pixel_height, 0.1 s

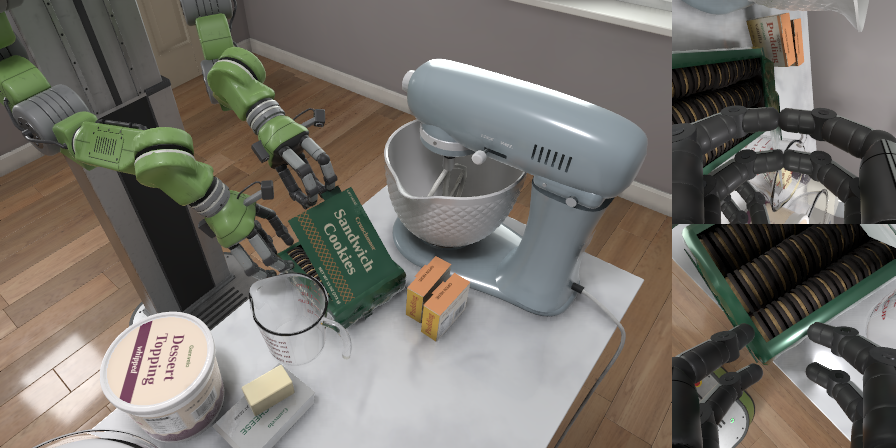R -133 624 569, 52 86 1, 8 -3 -100, 40, tips 19 -30 147, 18 26 147, -18 26 146, -18 -26 146. L -48 523 597, 55 51 -66, 25 -85 -46, 0, tips 18 3 129, 18 -10 129, -18 -6 131, -18 6 131. Camera 680, -4 70 72, 100 6 0

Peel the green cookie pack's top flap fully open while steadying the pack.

R277260044499499502504t499496501i500500500m500500500r500501500 L337197183512500503500t500501500i500499500m500500499r500500499
